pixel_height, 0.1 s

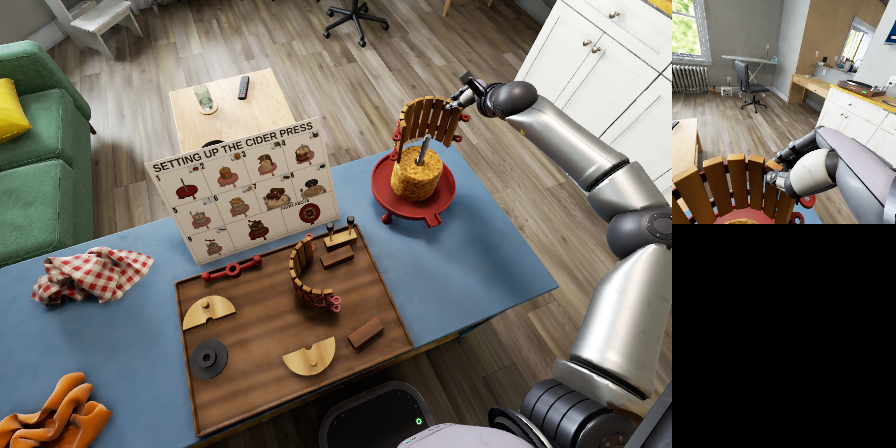R 273 536 629, -52 78 34, 52 -2 85, 4, tips 12 28 104, 18 45 106, 3 45 104, -11 43 102. Base. Camera 850, 0 87 49, 100 0 0

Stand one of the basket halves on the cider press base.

R448111287502503506496t502531484i498482492m500496499r501494497
